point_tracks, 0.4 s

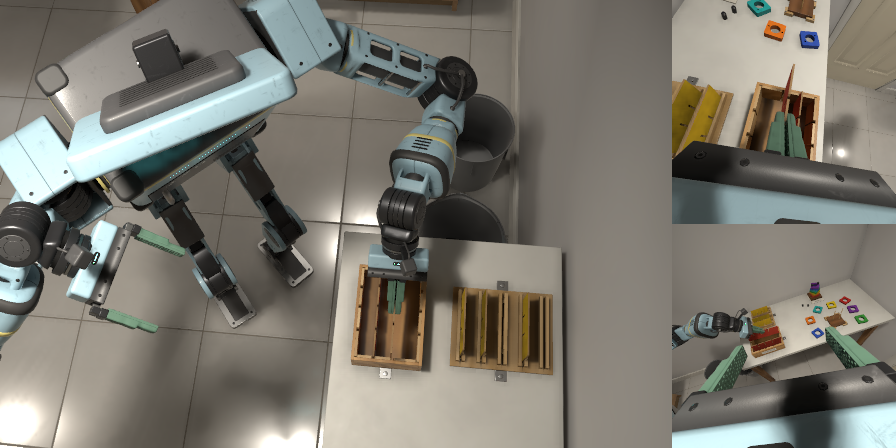R -255 94 1086, 85 39 36, -25 90 -36, 110. L 114 160 1435, -3 90 43, -99 -8 9, 2. Base. Camera 1533, -5 -37 -93
0: (82.2, 256.9, 1.043)
1: (176.3, 246.9, 1.110)
2: (146.4, 329.1, 1.063)
10: (398.2, 250.6, 1.384)
11: (388.1, 304.9, 1.436)
12: (399.6, 305.9, 1.434)
base: (0.000, 0.000, 0.000)

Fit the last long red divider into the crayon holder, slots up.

0: (82.3, 257.0, 1.043)
1: (176.4, 246.9, 1.110)
2: (146.5, 329.1, 1.063)
10: (399.5, 253.4, 1.401)
11: (390.1, 307.2, 1.453)
12: (400.3, 308.1, 1.451)
